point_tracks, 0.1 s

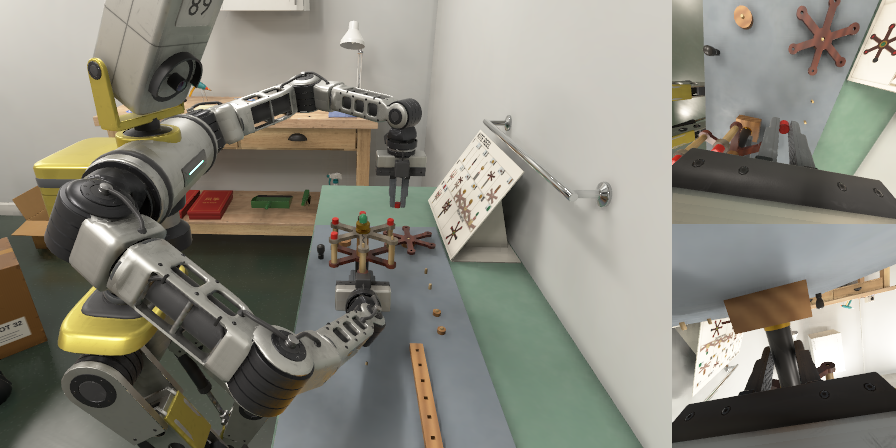R 58 118 985, 3 -31 95, -100 -2 3, 29. L 148 -54 1043, 0 90 44, 100 2 -3, 14. Base. Camera 1386, 0 -90 -44
0: (362.0, 300.4, 0.871)
1: (371.4, 275.4, 0.984)
2: (349.9, 274.9, 0.985)
10: (400.1, 152.2, 0.990)
11: (403.7, 200.7, 1.042)
12: (389.6, 200.5, 1.043)
base: (0.000, 0.000, 0.000)

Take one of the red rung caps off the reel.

0: (362.0, 300.4, 0.871)
1: (365.1, 275.2, 0.984)
2: (356.2, 275.0, 0.985)
10: (399.2, 167.7, 1.027)
11: (400.1, 213.7, 1.080)
12: (392.0, 213.6, 1.081)
